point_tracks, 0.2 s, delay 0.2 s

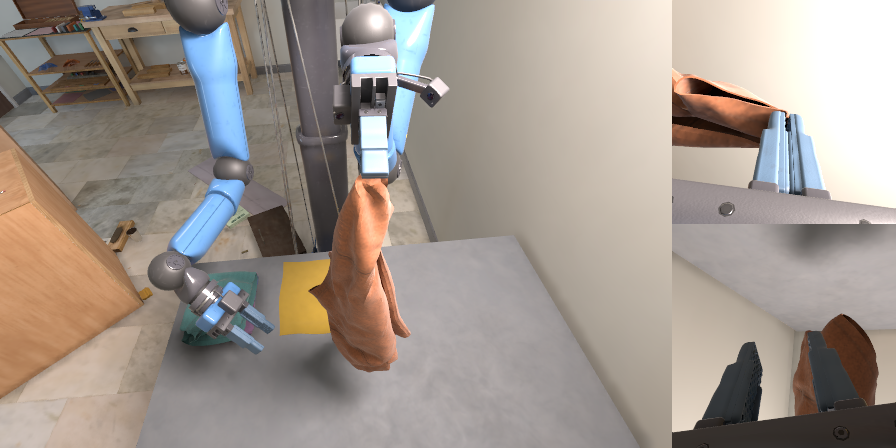R -153 233 643, 75 64 17, 28 -54 79, 40. L 42 -58 340, -1 91 -42, -4 -42 -91, 3. Base. Camera 1643, -6 -68 -73
0: (212.8, 301.4, 0.622)
1: (253.5, 348.6, 0.620)
2: (267.1, 324.4, 0.667)
10: (369.3, 89.2, 0.390)
11: (373.9, 163.3, 0.330)
12: (372.4, 175.3, 0.350)
base: (0.000, 0.000, 0.000)

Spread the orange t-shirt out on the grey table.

0: (236.2, 310.8, 0.662)
1: (276.1, 354.5, 0.641)
2: (290.4, 330.2, 0.683)
10: (369.1, 89.1, 0.391)
11: (373.8, 162.5, 0.329)
12: (372.2, 175.6, 0.352)
